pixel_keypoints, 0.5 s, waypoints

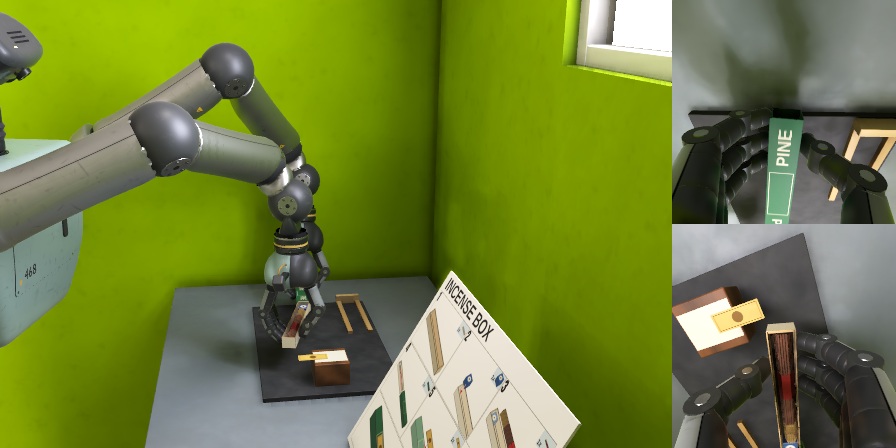R -77 186 1353, 0 96 27, -99 -3 11, 19, tips 0 -19 144, 23 18 146, 0 18 146, -23 18 146. L -73 141 1640, 0 100 7, 100 0 7, 22, tips 0 21 144, 23 -19 146, 0 -19 146, -23 -19 146. Base. Camera 637, 0 -96 -28

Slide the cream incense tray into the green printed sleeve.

R455558499463654500449654498t500513495i500492498m500492498r500492498 L466514493473598493461598494t500486495i500508498m500508498r500508498 B500501500
